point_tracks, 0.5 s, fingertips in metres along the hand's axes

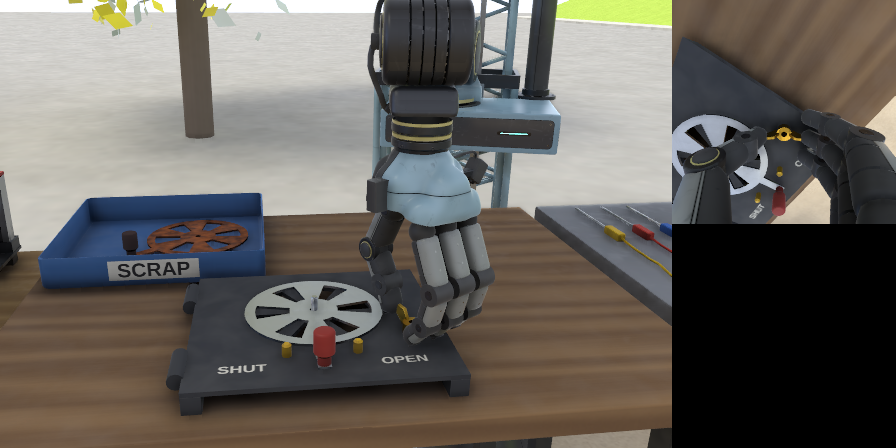R 84 89 700, 0 94 33, 61 26 -75, 45, tips 0 -35 176, 30 31 178, 0 34 179, -30 31 178. Base. Camera 372, 0 -94 -33
0: (417.6, 199.4, 0.660)
1: (392.5, 294.6, 0.724)
2: (434.5, 316.1, 0.675)
3 thumb: (0.000, -0.035, 0.176)
4 index: (0.030, 0.031, 0.178)
5 middle: (0.000, 0.034, 0.179)
6 ring: (-0.030, 0.031, 0.178)
base: (0.000, 0.000, 0.000)

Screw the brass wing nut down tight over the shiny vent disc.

0: (417.4, 202.4, 0.660)
1: (396.9, 299.6, 0.718)
2: (429.1, 316.1, 0.682)
3 thumb: (0.000, -0.028, 0.175)
4 index: (0.030, 0.028, 0.177)
5 middle: (0.000, 0.028, 0.177)
6 ring: (-0.030, 0.028, 0.177)
